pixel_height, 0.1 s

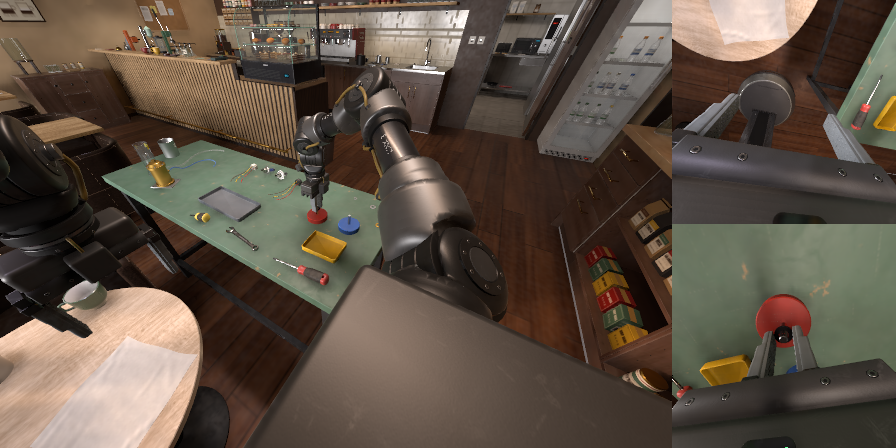R -71 514 680, 0 100 0, 52 0 86, 23. L -309 301 182, 0 100 0, 52 0 86, 110. Camera 572, 0 66 75, 100 0 0

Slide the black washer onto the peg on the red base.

R316206052500500500477 L129292271
